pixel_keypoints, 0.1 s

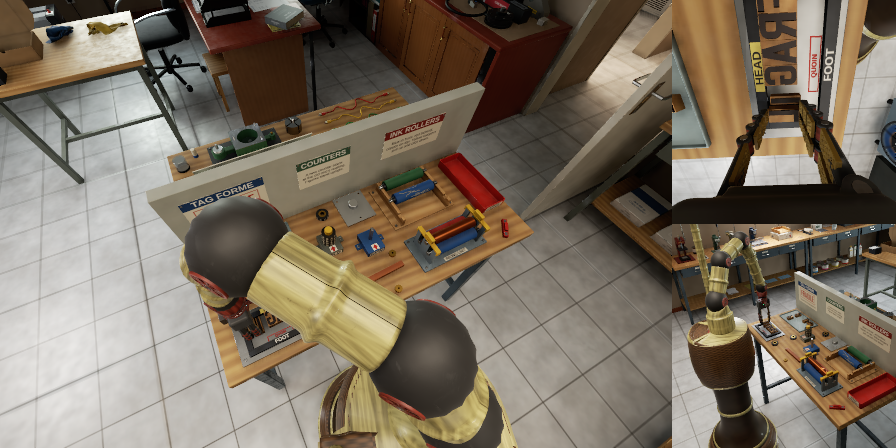R -261 308 927, 0 54 84, 44 75 -49, 49. Base. Camera 1000, 0 -53 -84

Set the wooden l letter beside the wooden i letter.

R408631510415635506421662512 B500500500
